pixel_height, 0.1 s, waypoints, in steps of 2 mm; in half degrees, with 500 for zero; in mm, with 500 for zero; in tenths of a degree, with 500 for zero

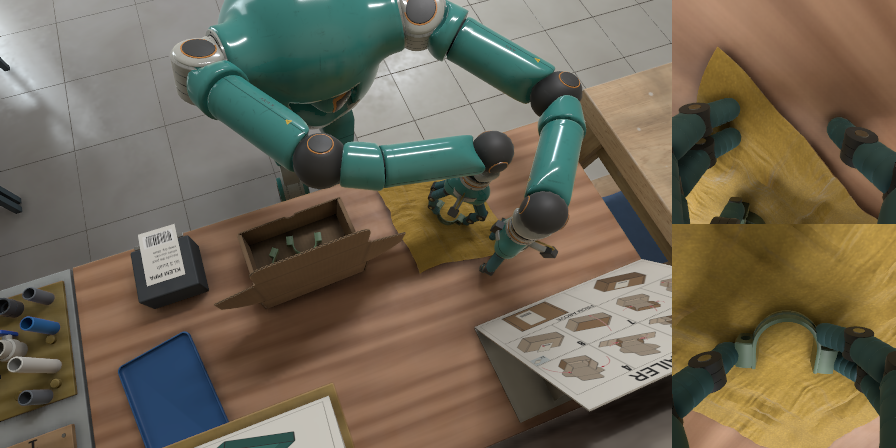R 270 842 354, -4 100 -7, -87 0 50, 58, tips 0 -40 145, 12 29 146, -12 41 147. L 353 849 260, 1 100 1, -51 1 -86, 61, tips 0 39 145, 12 -38 146, -12 -39 146. Base. Camera 1646, 1 93 36, 100 -1 0

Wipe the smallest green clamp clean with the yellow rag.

R443210399500500499485t500535491i500483495m500472495 L489254391499500502499t500499500i500494502m500504500 B499500500
